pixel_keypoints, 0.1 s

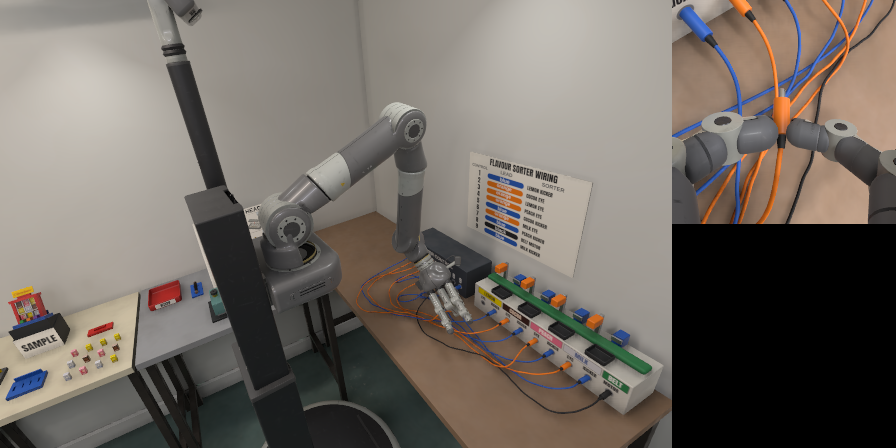R 394 277 1103, 58 80 -15, -40 12 -91, 5, tips 0 -17 158, 30 94 176, 0 12 161, -30 105 173. Base. Camera 882, -14 -88 -45

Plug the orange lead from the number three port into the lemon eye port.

R598582509624624510624626517t500507496i500500500m500489494r500504497
